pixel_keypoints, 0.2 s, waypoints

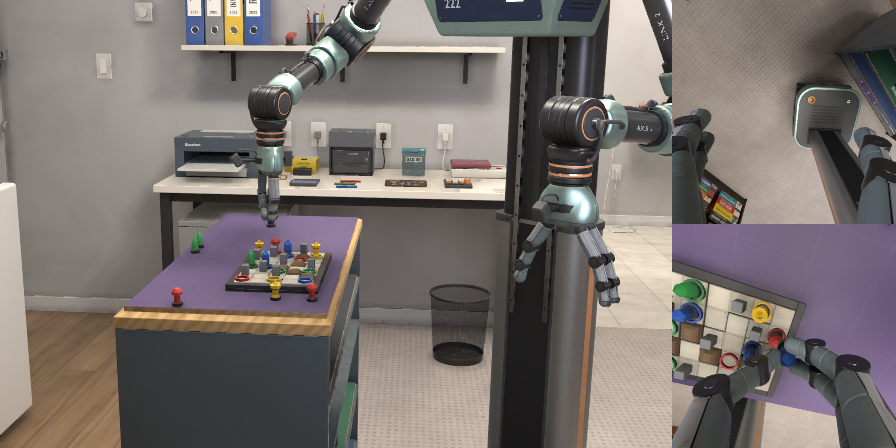R -139 -23 1768, -1 97 25, -27 -24 93, 4, tips 0 -11 145, 12 9 147, -12 12 146. L 330 86 1211, 0 98 22, -67 -16 72, 126, tips 0 75 145, 12 -74 147, -12 -74 147. Base. Camera 464, 1 -98 -21

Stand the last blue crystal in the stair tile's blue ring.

R435400501436484503434481499t500503499i500498499m500496499 L730465502683570501769601502 B522516542
